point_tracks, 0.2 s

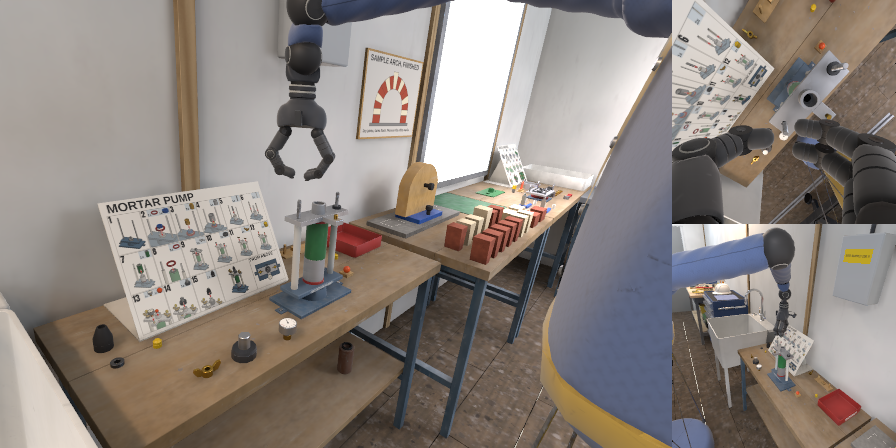R -85 -109 889, -6 95 32, 99 8 -6, 22, tips 0 -23 158, 15 21 160, -15 21 160. Base. Camera 528, 9 -94 -33
0: (300.6, 124.3, 0.851)
1: (290.2, 176.0, 0.891)
2: (307.8, 177.3, 0.888)
3: (0.000, -0.023, 0.158)
4: (0.015, 0.021, 0.160)
5: (-0.015, 0.021, 0.160)
base: (0.000, 0.000, 0.000)

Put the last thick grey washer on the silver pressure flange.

0: (280.5, 136.9, 0.824)
1: (270.3, 189.7, 0.862)
2: (288.3, 191.2, 0.861)
3: (0.000, -0.023, 0.159)
base: (0.000, 0.000, 0.001)
